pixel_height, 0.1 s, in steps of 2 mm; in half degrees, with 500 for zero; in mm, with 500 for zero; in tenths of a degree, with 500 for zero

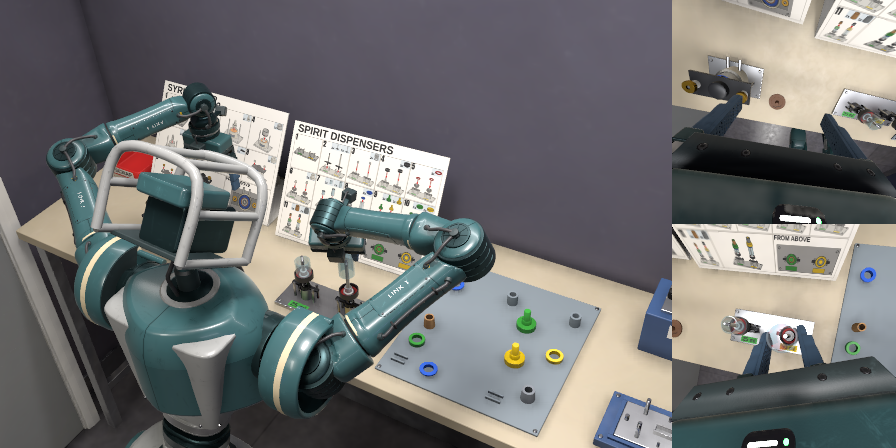R -62 1104 1278, 9 87 49, 99 0 -17, 35. L -361 1054 1522, 0 100 0, 85 0 -53, 110. Base. Camera 2175, -5 62 78, 100 7 0

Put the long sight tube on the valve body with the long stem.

R345265520500500500496 L214177561
